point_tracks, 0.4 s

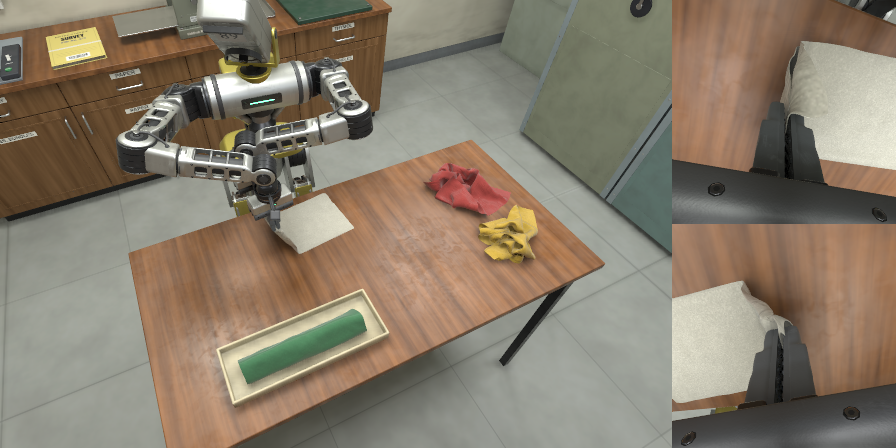R -171 3 1181, 1 64 77, -86 40 -32, 2. L -227 -70 1249, 2 64 77, 86 -40 31, 2. Base. Camera 1845, 1 -65 -76
0: (268.0, 194.4, 1.089)
1: (277.5, 222.5, 1.184)
2: (270.2, 225.7, 1.177)
10: (251.5, 169.7, 1.156)
11: (262.0, 198.0, 1.252)
12: (255.0, 201.0, 1.245)
base: (0.000, 0.000, 0.000)

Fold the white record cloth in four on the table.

0: (282.9, 183.7, 1.089)
1: (290.7, 212.8, 1.184)
2: (284.2, 215.6, 1.178)
10: (264.6, 159.8, 1.157)
11: (273.7, 188.9, 1.253)
12: (267.6, 191.5, 1.246)
